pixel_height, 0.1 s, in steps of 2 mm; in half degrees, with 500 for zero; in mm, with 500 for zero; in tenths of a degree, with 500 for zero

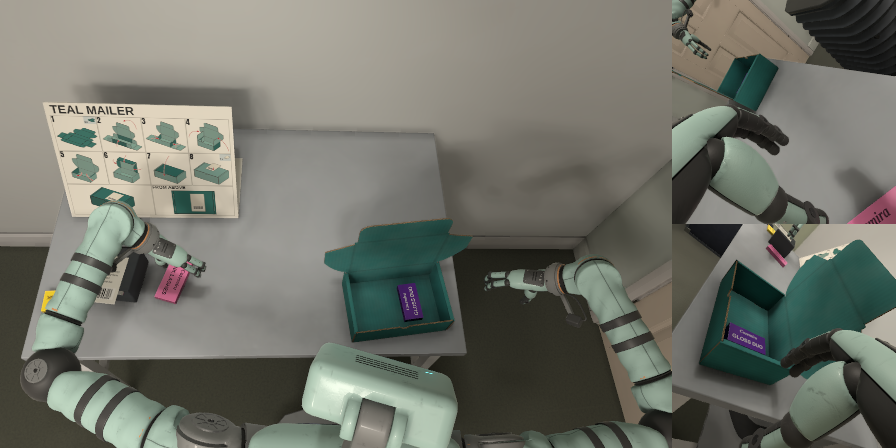R 449 1033 400, -8 100 3, -93 -8 36, 70, tips 12 -2 104, 17 81 105, 3 81 105. L -266 1066 452, 4 100 8, -98 2 21, 66, tips 13 0 105, 18 -78 106, 3 -79 106. Base. Camera 1974, 6 88 48, 100 -7 0

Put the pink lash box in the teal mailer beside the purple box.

R505292470500500500499t500500500i500500500m500500500 L168264443501503501499i500500500m500500500 B500500500
